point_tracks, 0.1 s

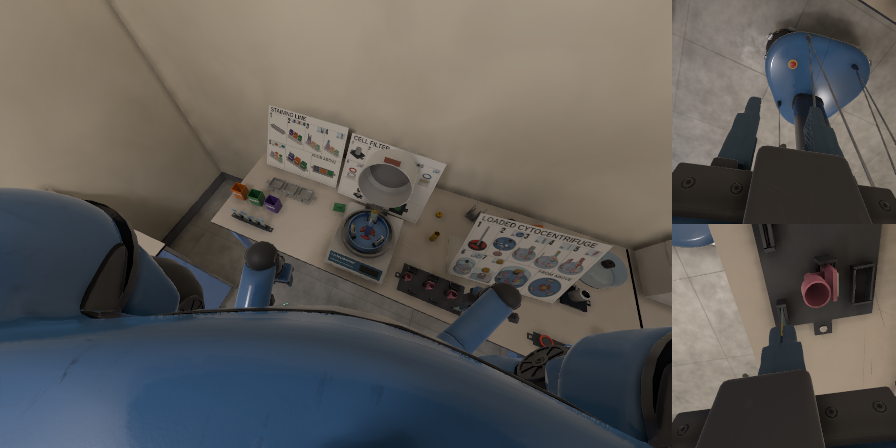R 476 309 830, 0 47 88, 39 -81 44, 0. L -176 184 733, 0 47 88, 99 13 -7, 44. Base. Camera 955, 0 -47 -88
0: (482.3, 301.1, 0.724)
1: (463.1, 309.1, 0.825)
2: (463.9, 303.8, 0.834)
10: (272.0, 268.4, 0.628)
11: (290.6, 280.7, 0.731)
12: (271.6, 277.9, 0.735)
base: (0.000, 0.000, 0.000)

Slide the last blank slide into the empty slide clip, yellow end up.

0: (483.2, 300.8, 0.720)
1: (463.8, 308.9, 0.821)
2: (464.5, 303.6, 0.830)
10: (272.1, 268.4, 0.628)
11: (290.7, 280.6, 0.731)
12: (271.7, 277.8, 0.735)
